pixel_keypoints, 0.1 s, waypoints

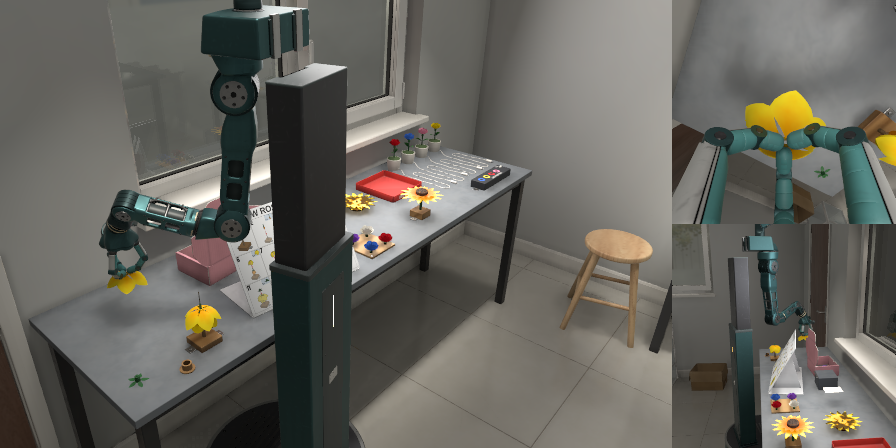R -582 139 1563, -1 89 46, 79 29 -54, 7, tips 0 -9 136, 11 6 136, -11 6 136. Base. Camera 996, 0 -89 -46

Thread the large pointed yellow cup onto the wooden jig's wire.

R303508472307565472312569474t500503498i494496496m506497497
